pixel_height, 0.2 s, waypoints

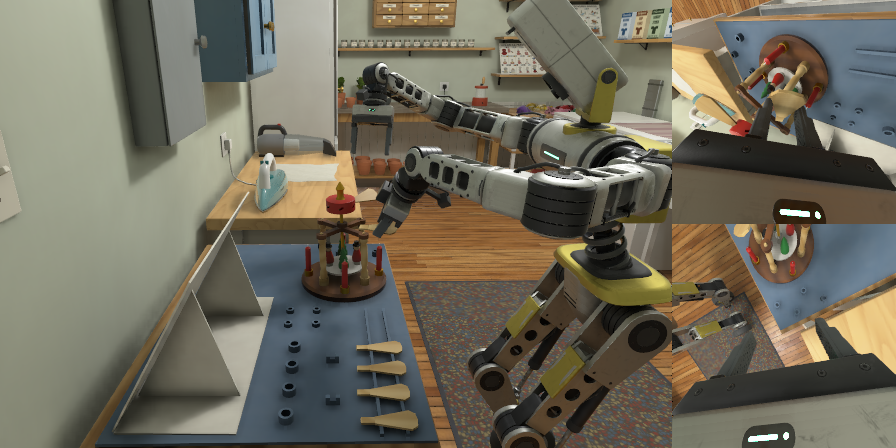R 95 265 1280, -8 94 -33, -97 0 25, 83. L 99 370 964, -33 80 49, -32 40 -86, 30. Base. Camera 562, 0 35 94, 100 0 0

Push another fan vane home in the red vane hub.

R369149298 L381209221509509495470 B500500500
